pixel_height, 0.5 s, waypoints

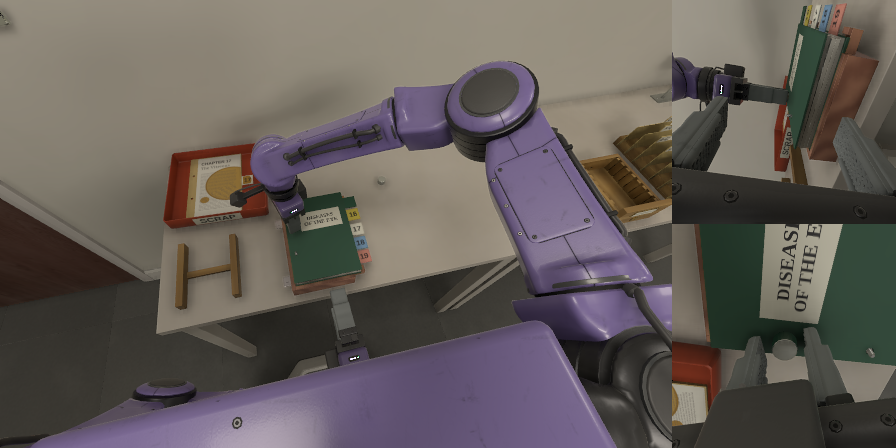R -108 603 354, 0 100 0, 51 0 -86, 36. L 6 586 150, -23 6 97, 1 100 -6, 94. Base. Head -12 60. Camera 683, 0 87 50, 100 0 0

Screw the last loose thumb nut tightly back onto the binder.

R304205104500400500500 L338304097500500500500 B500500500
